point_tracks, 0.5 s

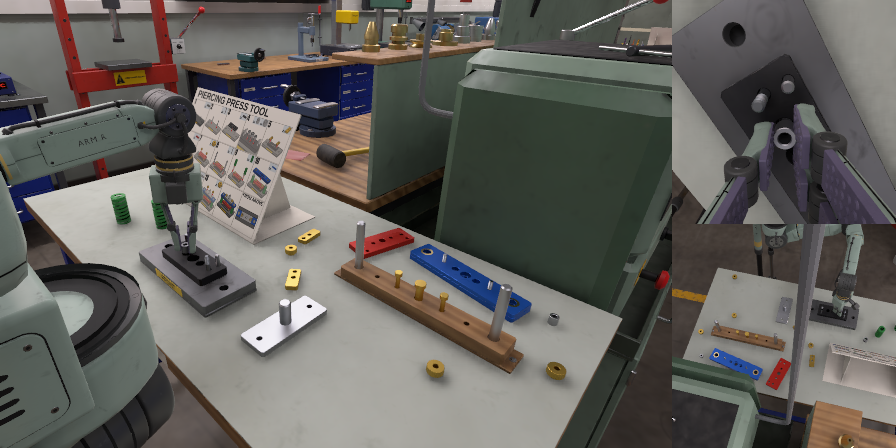R -292 32 810, -6 88 48, 96 -8 28, 13. Base. Camera 485, 2 -88 -47
0: (176.2, 181.9, 0.752)
1: (174.5, 240.2, 0.805)
2: (192.5, 238.6, 0.814)
base: (0.000, 0.000, 0.000)

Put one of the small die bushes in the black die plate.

0: (177.0, 184.8, 0.757)
1: (178.5, 242.7, 0.810)
2: (189.4, 241.7, 0.815)
